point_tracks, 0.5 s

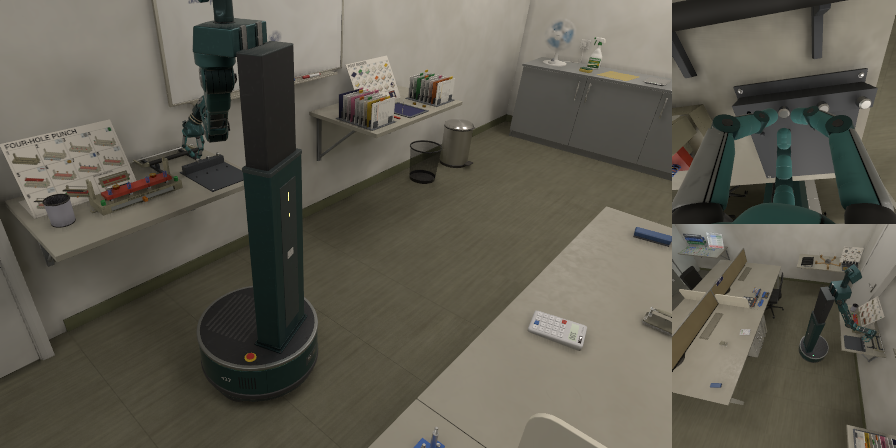R -646 -326 2201, -2 86 52, 99 -6 14, 20, tips 0 -18 152, 16 9 153, -16 9 152. Base. Camera 950, 2 -86 -52
0: (192.4, 128.0, 2.139)
1: (191.4, 153.0, 2.198)
2: (200.2, 152.7, 2.203)
3: (0.000, -0.018, 0.152)
4: (0.016, 0.009, 0.153)
5: (-0.016, 0.009, 0.152)
base: (0.000, 0.000, 0.000)

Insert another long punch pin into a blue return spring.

0: (192.9, 132.1, 2.149)
1: (191.8, 156.9, 2.208)
2: (200.7, 156.5, 2.213)
5: (-0.016, 0.010, 0.153)
